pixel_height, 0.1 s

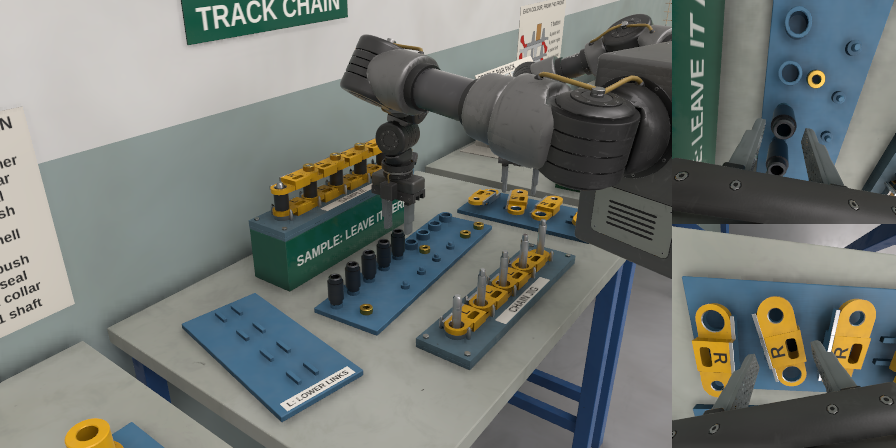R 455 600 1476, 0 100 0, 93 0 -36, 62. L 114 573 1221, 0 100 0, 76 0 -65, 44. Base. Camera 667, -2 42 91, 100 4 0

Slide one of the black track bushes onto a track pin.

R518188067 L397234070 B500500500
